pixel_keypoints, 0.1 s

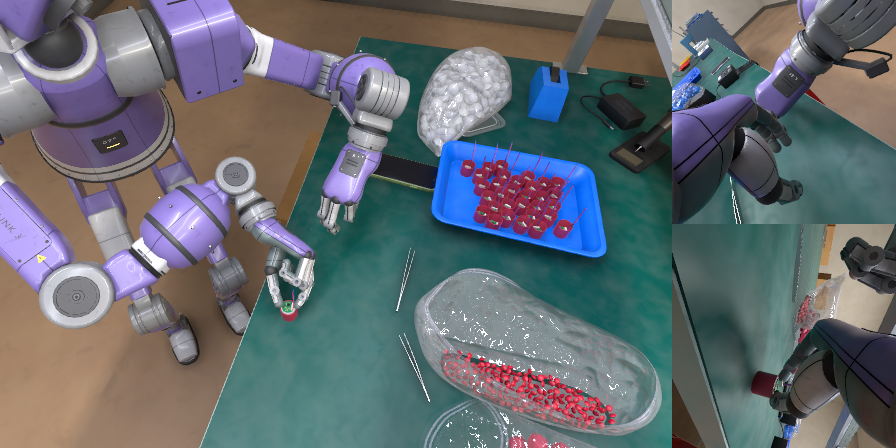R -80 129 738, -7 99 -10, 100 7 -5, 8, tips 15 31 124, 15 63 125, 7 45 63, -10 43 56. L 7 -20 792, -1 61 80, 48 -70 53, 44, tips 15 -17 124, 24 -76 125, 7 -76 125, -10 -40 66. Camera 1453, 1 -61 -80

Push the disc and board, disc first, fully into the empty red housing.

R458508500442612500461614500t500498500i500502500m500500500r500500500 L504412500t500500500i500500500m500501500r500500500
